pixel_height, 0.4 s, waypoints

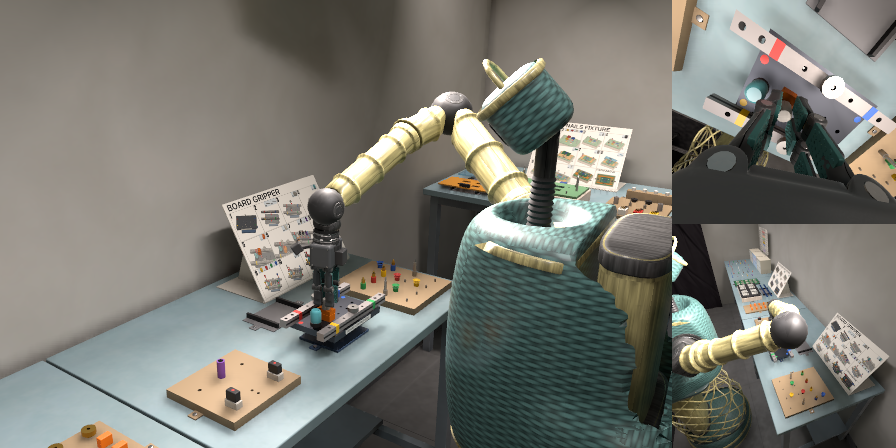R -22 681 1452, 0 100 0, 35 0 94, 17. Base. Camera 783, 0 32 95, 100 0 0

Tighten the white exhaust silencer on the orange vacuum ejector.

R325295103500500500513 B500500500
